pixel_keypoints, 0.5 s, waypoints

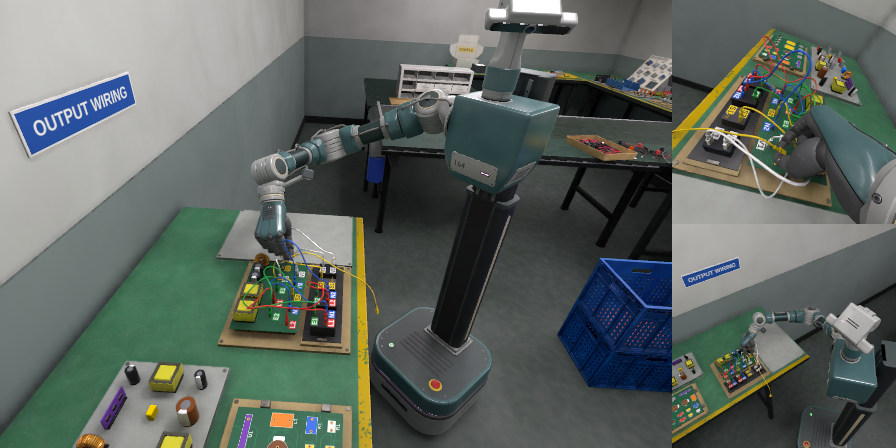R -116 80 894, 28 86 43, -17 49 -86, 0, tips 15 36 124, 16 57 125, 6 45 63, -10 42 56, -22 41 51. Base. Camera 1425, 5 -84 -54

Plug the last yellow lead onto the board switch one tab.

R435486502453545502451551502t502513496i502486495m500500500r500500500l500500500
